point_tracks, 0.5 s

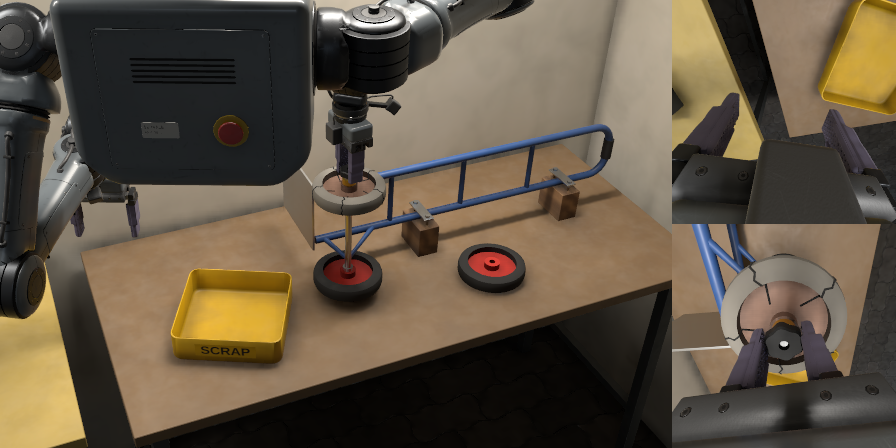R 27 -105 1759, 0 82 58, 48 51 -71, 38. L -429 7 1660, 0 81 58, 100 1 -1, 94. Base. Camera 1242, 0 -81 -58
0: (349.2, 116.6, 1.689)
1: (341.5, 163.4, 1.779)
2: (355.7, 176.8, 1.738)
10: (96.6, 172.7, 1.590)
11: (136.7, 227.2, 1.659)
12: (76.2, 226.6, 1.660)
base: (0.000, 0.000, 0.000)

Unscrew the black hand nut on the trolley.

0: (349.1, 117.2, 1.690)
1: (336.6, 170.5, 1.759)
2: (360.5, 170.5, 1.759)
10: (96.6, 172.7, 1.590)
11: (136.6, 227.2, 1.659)
12: (76.1, 226.5, 1.660)
